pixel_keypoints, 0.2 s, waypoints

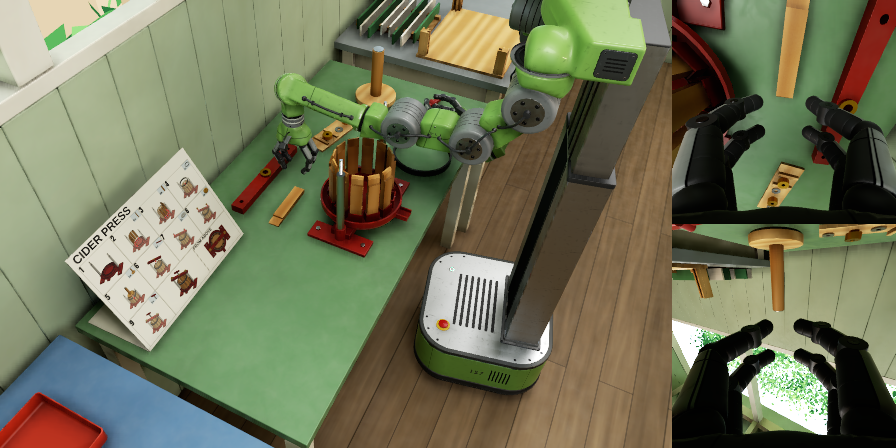R 300 -373 1810, -58 -59 56, -82 43 -39, 20, tips 18 -18 147, 18 18 147, -18 18 147, -18 -18 147. L -115 -174 1669, 0 68 73, -94 -24 23, 43, tips 18 29 147, 18 -30 147, -18 -29 146, -18 29 147. Base. Camera 1228, 0 -68 -73

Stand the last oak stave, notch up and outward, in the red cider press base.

R621349500600317501588325499i500500500m500500500r500499500 L452390509444433510466443507t500500500i500500500m500500500r500500500 B500500500
